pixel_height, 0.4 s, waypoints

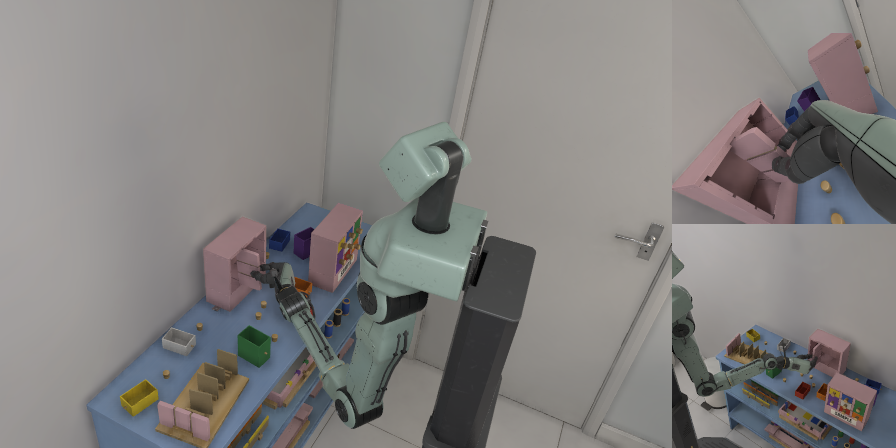R -150 1231 1478, -81 34 49, 53 5 85, 0, tips 21 43 148, 26 66 150, 8 53 77, -13 50 69. Base. Camera 1375, 4 57 82, 100 -8 0

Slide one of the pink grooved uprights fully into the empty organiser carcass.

R251269144500500500500t501522492i500478490m500501499r500501499 B500500500
